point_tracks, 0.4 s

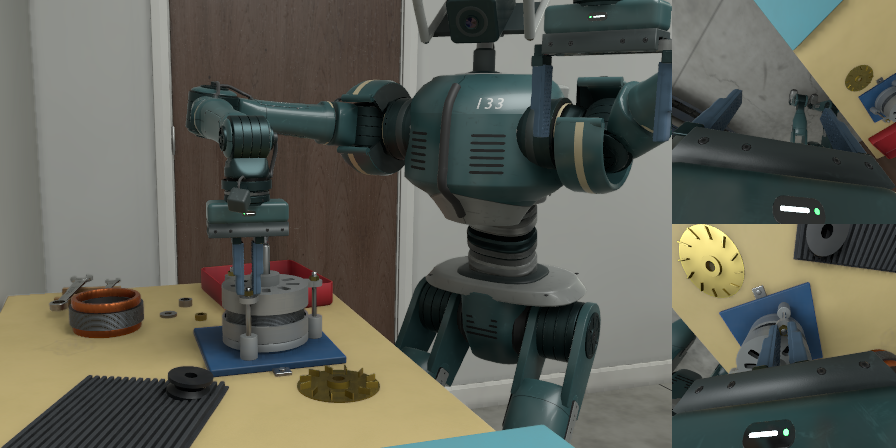R -125 87 1044, -1 99 16, -97 3 -22, 12. L 266 -98 742, -1 99 17, -78 -11 61, 110. Base. Camera 381, 1 -99 -17
0: (246.1, 200.5, 1.025)
1: (258.3, 283.6, 1.047)
2: (235.8, 284.7, 1.040)
10: (605.8, 3.7, 0.722)
11: (536.7, 124.7, 0.782)
12: (665.6, 128.3, 0.702)
base: (0.000, 0.000, 0.000)

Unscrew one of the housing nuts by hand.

0: (245.7, 200.5, 1.026)
1: (250.4, 282.5, 1.054)
2: (242.6, 285.5, 1.036)
10: (605.4, 3.5, 0.723)
11: (536.4, 124.4, 0.782)
12: (665.3, 128.0, 0.703)
